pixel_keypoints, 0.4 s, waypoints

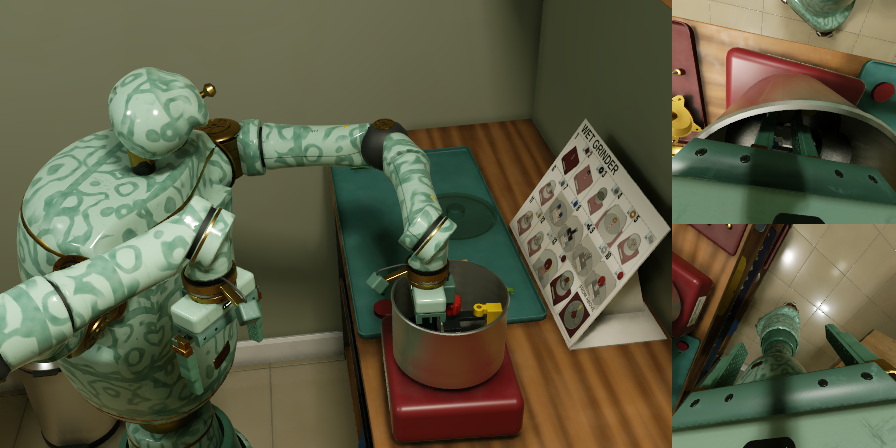R -150 183 1097, 7 82 56, -60 49 -64, 110. L 151 185 1354, 5 82 57, -4 -57 82, 21. Base. Camera 1091, -6 -82 -57

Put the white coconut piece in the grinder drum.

R376596500 L588579500585646503589677496 B500500500
